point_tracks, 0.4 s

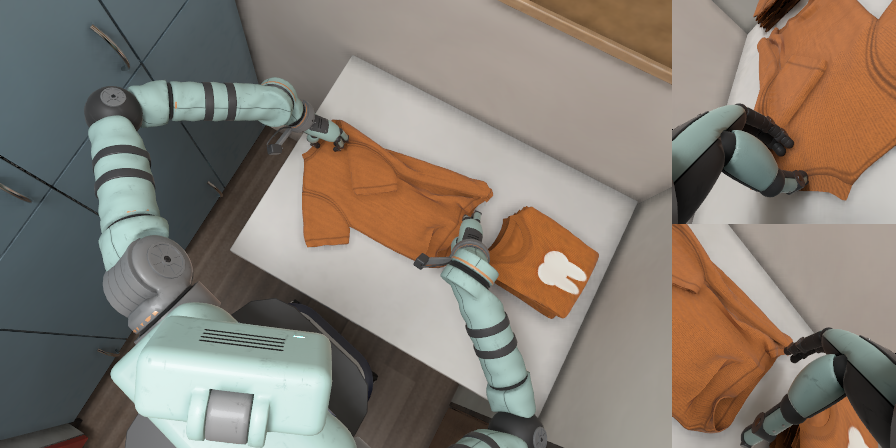R 244 33 1081, 0 23 97, 41 -89 21, 81, tips 13 -11 103, 18 90 104, 4 89 105. L -20 -173 1205, 0 23 97, -100 -7 2, 28, tips 12 -19 104, 18 -60 105, 4 -59 105. Base. Camera 1146, 0 -23 -97
0: (473.5, 225.9, 0.964)
1: (449.3, 262.7, 1.070)
2: (467.5, 217.1, 1.092)
3: (0.013, -0.011, 0.103)
4: (0.018, 0.090, 0.104)
5: (0.004, 0.089, 0.105)
10: (324.6, 122.7, 1.088)
11: (314.9, 143.9, 1.206)
12: (336.6, 145.3, 1.205)
13: (0.012, -0.019, 0.104)
14: (0.018, -0.060, 0.105)
15: (0.004, -0.059, 0.105)
base: (0.000, 0.000, 0.000)

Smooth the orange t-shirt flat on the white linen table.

0: (483.8, 207.9, 0.965)
1: (462.6, 247.1, 1.072)
2: (474.3, 199.6, 1.093)
4: (0.018, 0.089, 0.104)
5: (0.003, 0.089, 0.105)
10: (324.5, 123.2, 1.091)
11: (314.3, 144.4, 1.208)
12: (336.3, 145.8, 1.208)
14: (0.018, -0.060, 0.106)
15: (0.003, -0.060, 0.105)
